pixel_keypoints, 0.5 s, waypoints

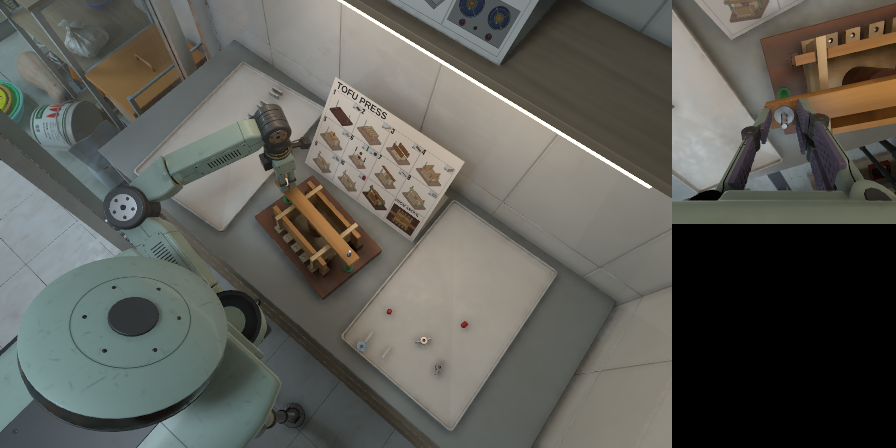R -141 -123 1197, 0 39 92, 46 82 -35, 32. Base. Camera 1212, 1 -39 -92

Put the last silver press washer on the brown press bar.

R450405437449428444460455442 B500500500
